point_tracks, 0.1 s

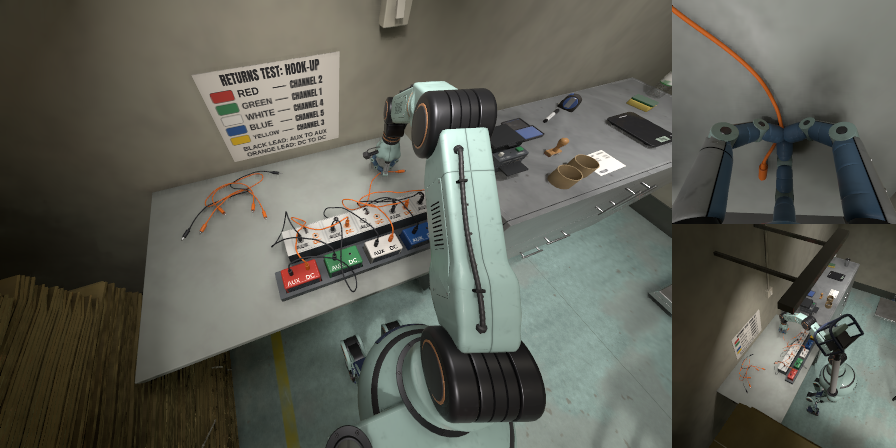R 184 -205 881, 0 53 85, 8 -85 53, 0, tips 0 -8 133, 7 3 132, -6 4 133. Base. Camera 1503, 0 -53 -85
0: (388.0, 145.8, 0.779)
1: (381.9, 172.7, 0.875)
2: (381.8, 169.0, 0.886)
3: (0.000, -0.008, 0.133)
4: (0.007, 0.003, 0.132)
5: (-0.006, 0.004, 0.133)
base: (0.000, 0.000, 0.000)

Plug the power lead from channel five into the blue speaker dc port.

0: (388.0, 145.8, 0.779)
1: (382.0, 175.8, 0.867)
2: (381.6, 165.9, 0.895)
3: (0.000, -0.028, 0.134)
4: (0.024, 0.014, 0.132)
5: (-0.024, 0.014, 0.133)
